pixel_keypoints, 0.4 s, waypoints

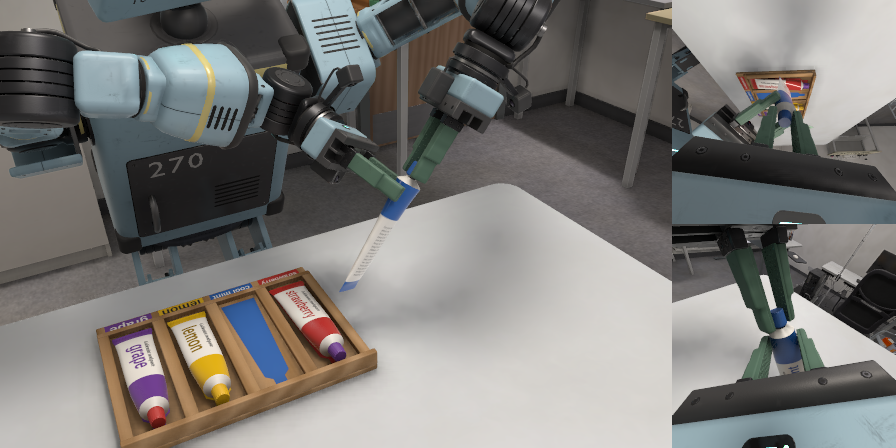R 78 -42 787, 73 60 -33, -41 0 -91, 36. L 101 -69 778, -48 85 23, 21 37 -91, 21. Base. Camera 553, -5 -86 -51

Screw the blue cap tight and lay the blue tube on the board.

R491368500567449497555446503 L632285501578414508584416494 B500500500
